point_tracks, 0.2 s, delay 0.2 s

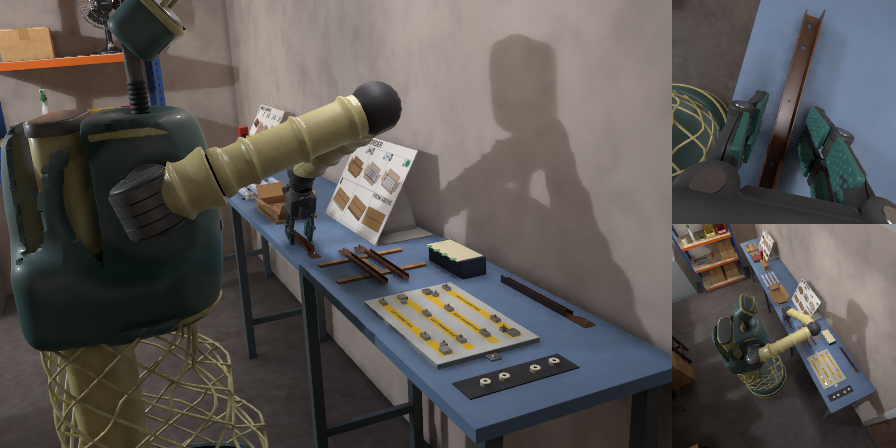R -112 31 2013, -7 79 61, 93 -17 33, 44. Base. Camera 619, -7 -96 -28
0: (299.9, 201.2, 1.940)
1: (288.2, 234.9, 2.002)
2: (308.2, 231.2, 2.023)
base: (0.000, 0.000, 0.000)

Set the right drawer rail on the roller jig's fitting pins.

0: (299.9, 201.1, 1.940)
1: (295.2, 233.6, 2.009)
2: (301.4, 232.4, 2.016)
